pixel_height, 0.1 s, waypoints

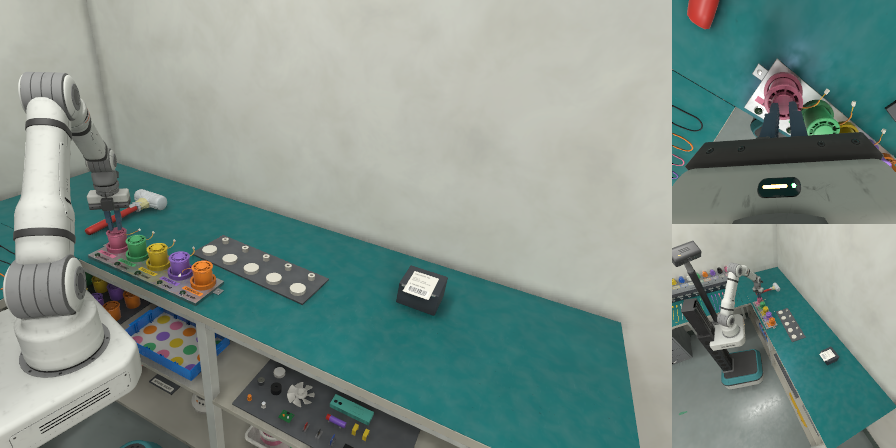R -662 712 1182, 0 100 0, 96 0 28, 14. Base. Camera 807, 3 48 87, 100 -7 0

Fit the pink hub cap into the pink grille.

R115226089500499501500 B501500500
